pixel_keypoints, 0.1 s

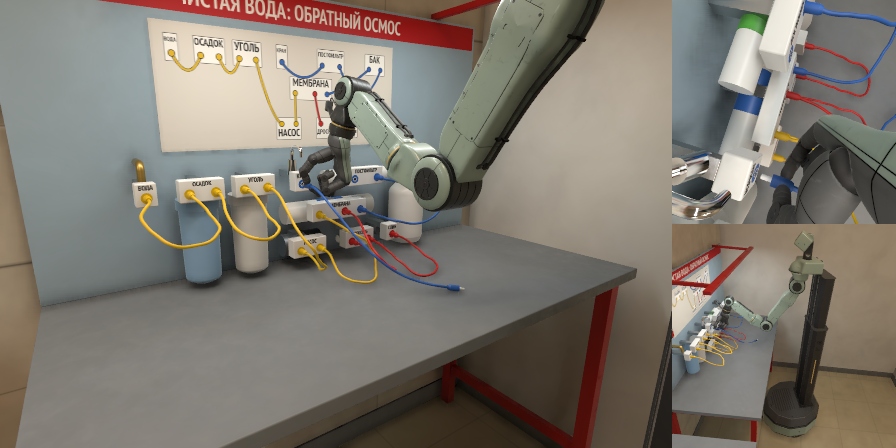R -74 -90 1025, -79 60 13, 58 67 47, 2, tips 23 40 129, 24 68 131, 8 54 75, -14 52 67. Base. Camera 396, -1 -97 -24

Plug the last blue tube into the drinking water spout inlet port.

R507403501469444502472449499t502507497i501494497m500500500r500500500
